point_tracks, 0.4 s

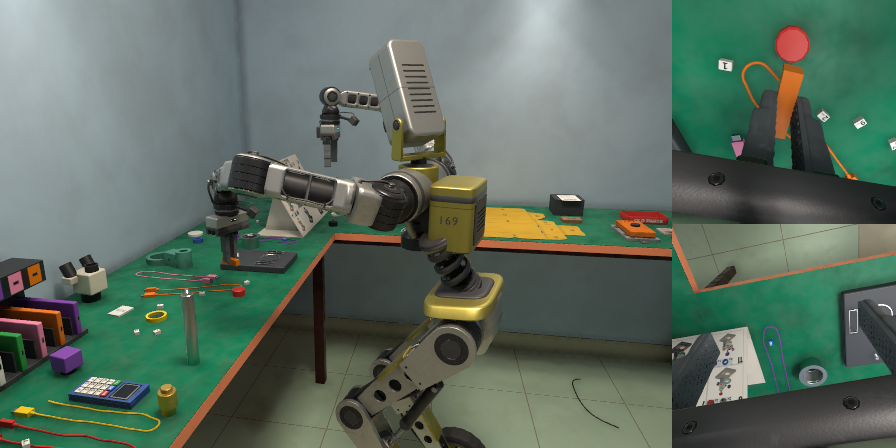R -16 -211 1659, 1 96 26, -17 26 -95, 110. L -289 89 1357, 2 97 25, -60 21 -77, 13. Base. Camera 540, -1 -97 -26
0: (329.5, 123.3, 1.627)
1: (333.4, 157.2, 1.721)
2: (326.5, 162.6, 1.597)
10: (226.1, 212.9, 1.327)
11: (224.6, 257.2, 1.344)
12: (233.8, 254.1, 1.369)
base: (0.000, 0.000, 0.000)

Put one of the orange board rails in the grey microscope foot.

0: (329.6, 123.3, 1.627)
1: (333.5, 157.2, 1.721)
2: (326.5, 162.6, 1.597)
10: (248.3, 209.9, 1.434)
11: (249.0, 250.5, 1.455)
12: (252.4, 248.5, 1.473)
